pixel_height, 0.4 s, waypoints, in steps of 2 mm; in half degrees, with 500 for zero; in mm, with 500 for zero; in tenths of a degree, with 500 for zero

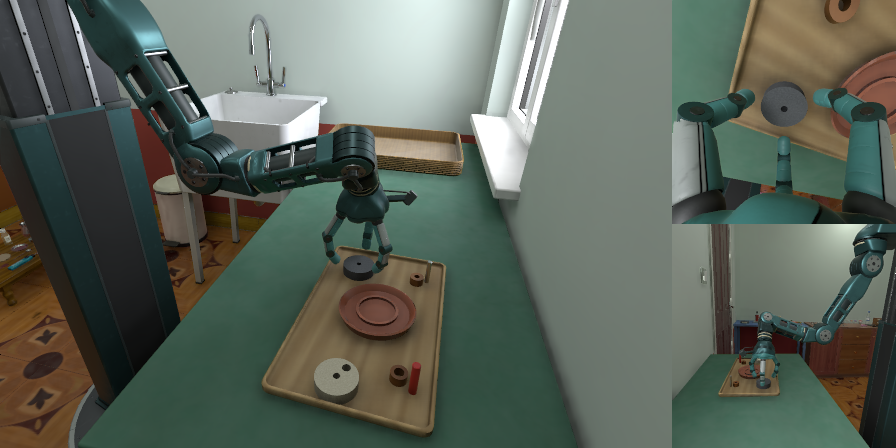R 55 416 631, 0 100 0, -35 0 -94, 76, tips 0 -46 153, 40 23 153, -40 23 153. Base. Camera 1223, 1 48 88, 100 -2 0

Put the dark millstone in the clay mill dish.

R358256401500499500492t500505500i496497500m504497500 B500500500
